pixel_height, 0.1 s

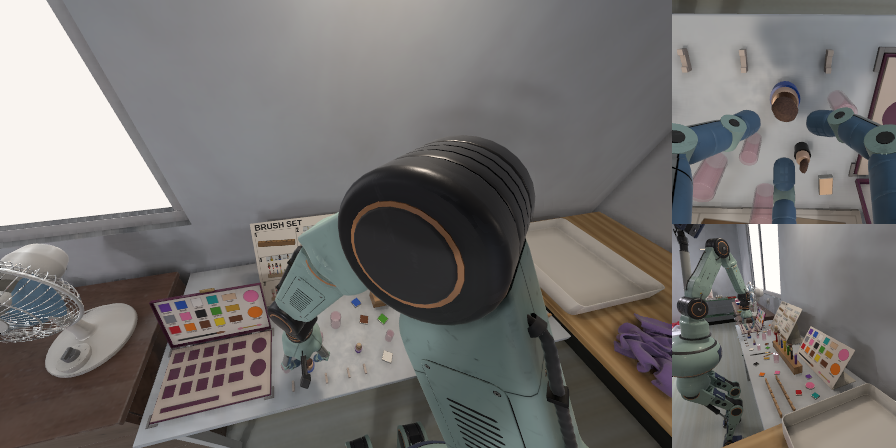R -79 654 214, 1 100 0, -95 1 31, 40, tips 0 -29 146, 24 14 147, -24 14 147. Base. Camera 730, 0 67 75, 100 0 0

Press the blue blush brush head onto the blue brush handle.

R305355065500500501501t500500500i499500500m500500500
